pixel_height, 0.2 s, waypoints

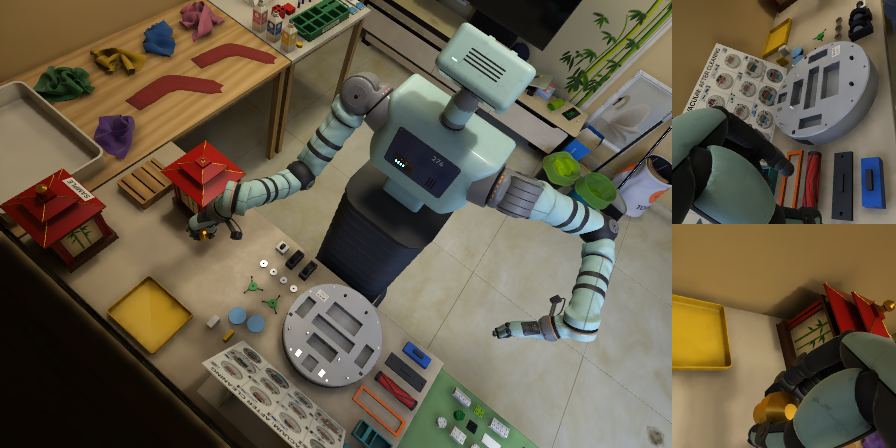R -144 1021 513, 6 100 2, -99 6 -10, 17, tips 14 23 106, 18 54 106, 4 53 105. L 699 985 281, -1 100 1, 100 1 4, 18, tips 13 -18 104, 13 -60 106, 5 -37 63. Base. Camera 1320, 19 85 50, 98 -22 0

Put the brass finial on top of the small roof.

R201223314501488496485t500511498i500496499m499494498 L502333335t500500500i500499500m500500500
